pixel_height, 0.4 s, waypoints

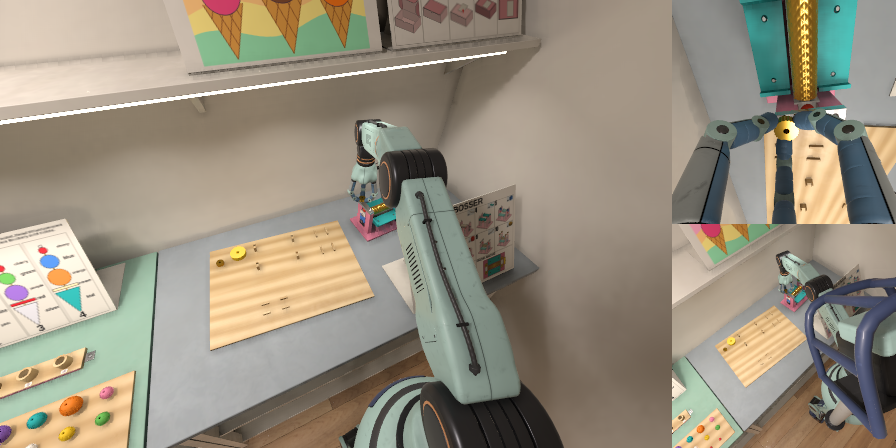R 97 609 718, 0 100 0, -14 0 -99, 20, tips 0 -16 146, 17 10 146, -16 10 146. Base. Camera 754, 0 72 69, 100 0 0

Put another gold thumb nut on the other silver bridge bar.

R361196147500500500510t500494500i505503500m495503501 B500500500
